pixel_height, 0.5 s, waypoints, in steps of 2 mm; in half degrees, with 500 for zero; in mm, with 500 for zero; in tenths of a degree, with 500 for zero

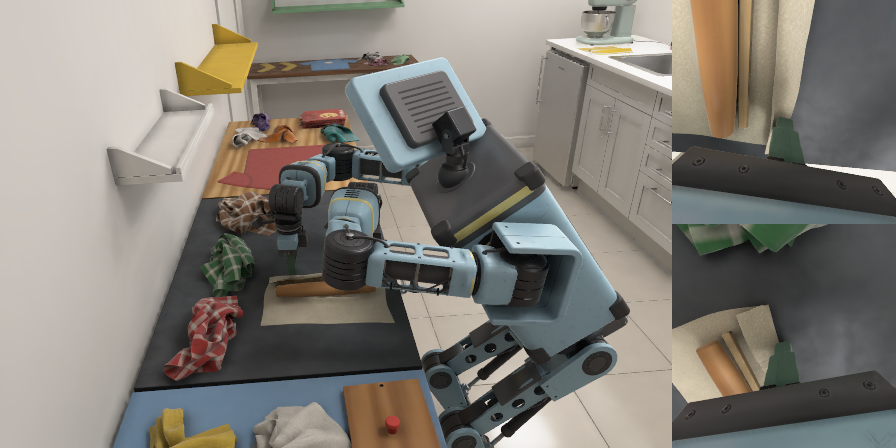R -148 776 1229, -1 100 1, 4 0 100, 0. L 42 775 1224, 0 100 1, 3 -1 100, 0. Base. Camera 1600, -2 46 89, 100 4 0

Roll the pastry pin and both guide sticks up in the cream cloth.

R292268411 L363265412500500500502 B500500500
